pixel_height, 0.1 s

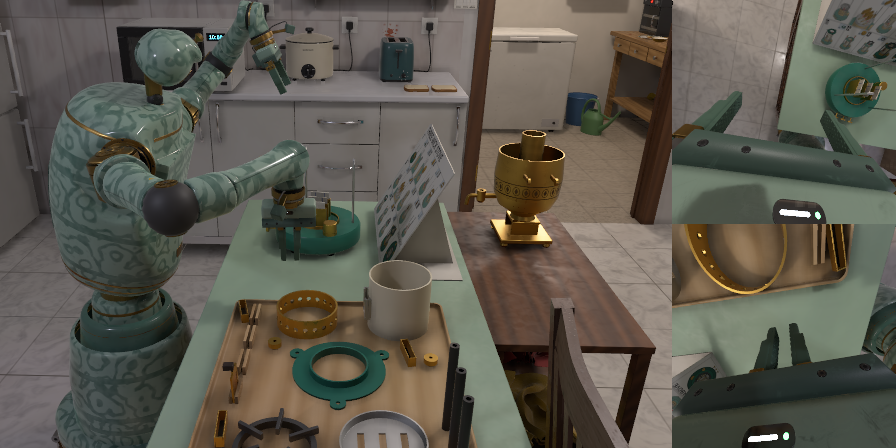R -94 598 1182, 0 100 1, -100 0 -6, 16. L -147 359 1788, 42 91 -1, -3 0 -100, 110. Base. Camera 705, 0 41 91, 100 -1 0

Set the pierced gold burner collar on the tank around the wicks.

R285264097499519500500 L283084346 B500500500
